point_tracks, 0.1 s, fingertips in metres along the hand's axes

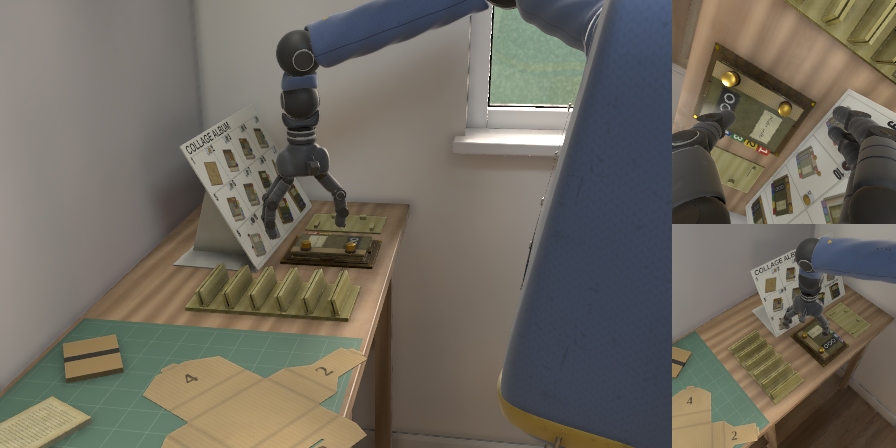R -64 -2 1648, 3 93 36, -96 13 -25, 128, tips 0 -76 176, 15 74 178, -15 74 178. Base. Camera 654, -2 -94 -35
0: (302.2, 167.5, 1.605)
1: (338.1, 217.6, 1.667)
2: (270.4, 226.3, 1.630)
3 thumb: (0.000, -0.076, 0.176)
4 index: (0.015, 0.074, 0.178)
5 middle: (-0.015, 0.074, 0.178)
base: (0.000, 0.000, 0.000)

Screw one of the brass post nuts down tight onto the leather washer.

0: (302.0, 167.1, 1.607)
1: (328.7, 213.9, 1.689)
2: (279.1, 229.6, 1.610)
3 thumb: (0.000, -0.070, 0.176)
4 index: (0.015, 0.063, 0.178)
5 middle: (-0.015, 0.063, 0.178)
